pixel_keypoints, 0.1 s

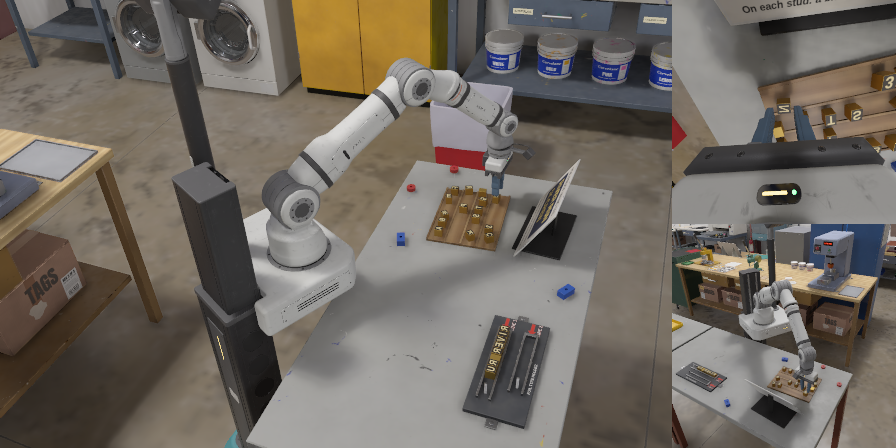R 479 -105 2010, 10 79 61, -48 57 -66, 27. Base. Camera 1244, -9 -79 -61

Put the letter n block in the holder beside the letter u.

R661396501662440501657453501 B500500500
